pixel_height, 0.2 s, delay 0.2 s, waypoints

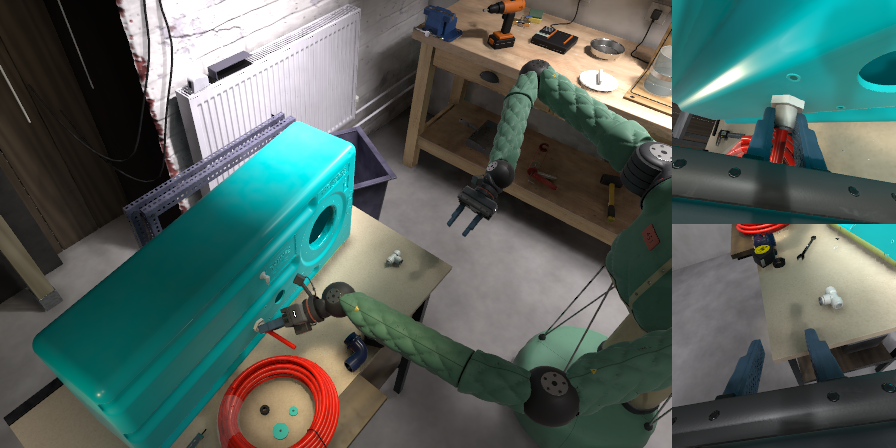R 394 1091 982, -62 50 -61, -70 0 71, 46. L -157 1100 634, -89 43 -15, 30 81 50, 21. Camera 1209, 2 74 67, 100 -2 0

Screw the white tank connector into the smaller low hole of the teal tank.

R457226118500500499500 L265327108450501530479
